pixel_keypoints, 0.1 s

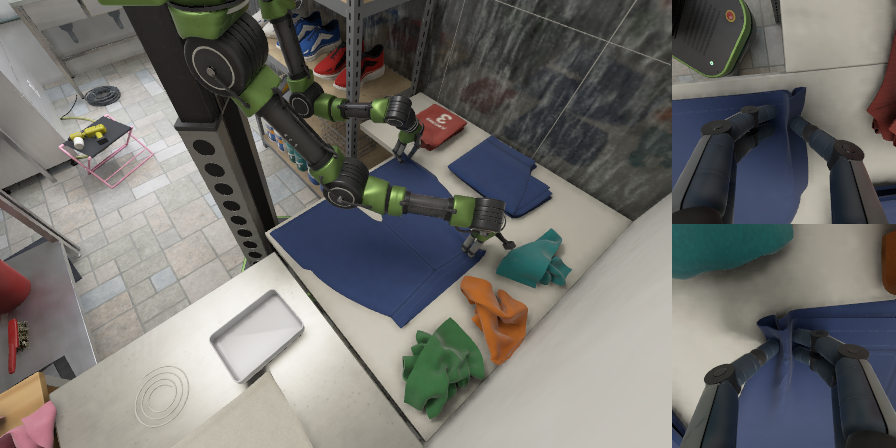R 419 71 952, 3 57 82, -80 51 -33, 15, tips 0 -15 146, 12 17 146, -12 17 146. L 263 -251 1180, 3 57 82, 89 -39 24, 15, tips 0 15 146, 12 -16 146, -12 -17 146. Base. Camera 1710, -2 -57 -82

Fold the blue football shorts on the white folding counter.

R650503503638532501632539505t500506500i500496501m500495500 L573362502569400501566402503t500497500i500504501m500504501 B500500500
